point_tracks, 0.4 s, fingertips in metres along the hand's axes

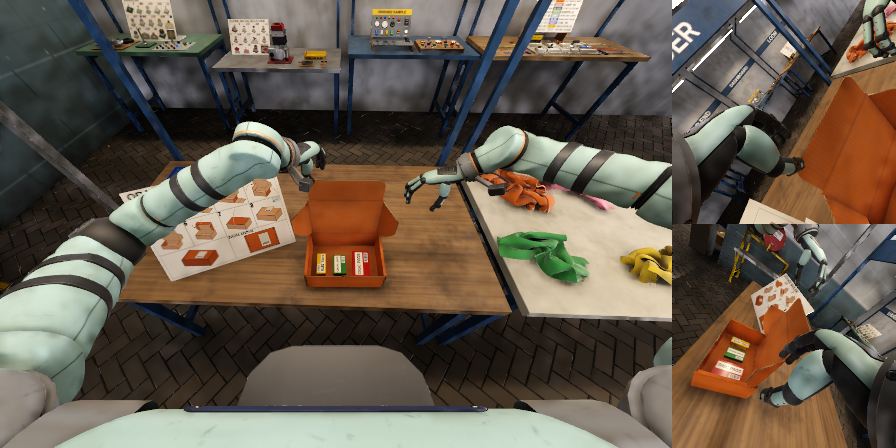R 216 -53 570, -19 70 69, -93 -36 11, 49, tips 13 8 104, 18 70 105, 3 70 105. L -48 -125 543, 13 38 92, -45 85 -29, 31, tips 13 -17 105, 18 -61 105, 4 -61 105. Base. Head 0 50. Camera 1496, 0 -62 -79
0: (445.0, 160.3, 0.487)
1: (433.4, 207.1, 0.566)
2: (407.0, 197.7, 0.574)
3 thumb: (0.013, 0.008, 0.104)
4 index: (0.018, 0.070, 0.105)
5 middle: (0.003, 0.070, 0.105)
10: (301.9, 134.9, 0.433)
11: (310.1, 179.8, 0.535)
12: (320.0, 163.3, 0.550)
13 thumb: (0.013, -0.017, 0.105)
14 index: (0.018, -0.061, 0.105)
15 middle: (0.004, -0.061, 0.105)
base: (0.000, 0.000, 0.000)
head: (-0.001, 0.881)

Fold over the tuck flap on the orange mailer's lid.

0: (445.1, 160.4, 0.487)
1: (433.4, 207.0, 0.567)
2: (407.2, 197.7, 0.574)
10: (325.0, 138.6, 0.439)
11: (327.9, 180.3, 0.545)
12: (331.8, 162.4, 0.561)
13 thumb: (0.014, -0.018, 0.105)
